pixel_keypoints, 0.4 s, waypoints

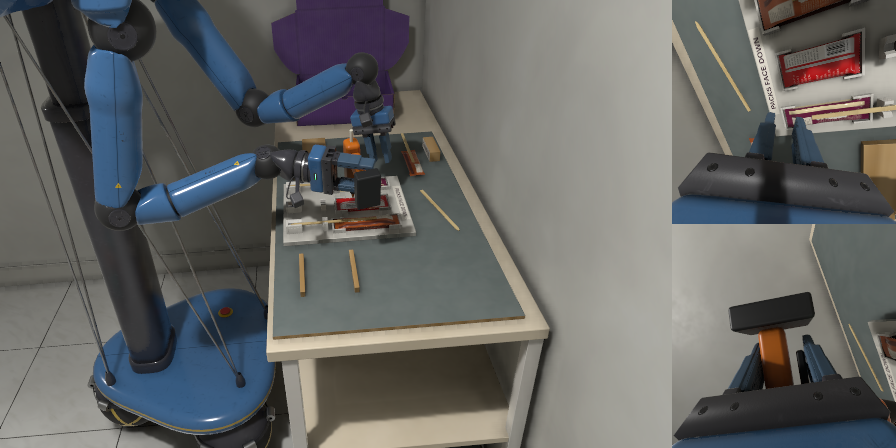R 67 -100 1193, 97 15 -20, 4 70 72, 51. L 111 -166 1427, 23 85 47, -91 2 40, 26. Base. Camera 772, -4 -83 -55

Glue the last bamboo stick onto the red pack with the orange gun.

R476415500531408502531444498 L564331503561404492579399505 B500500500
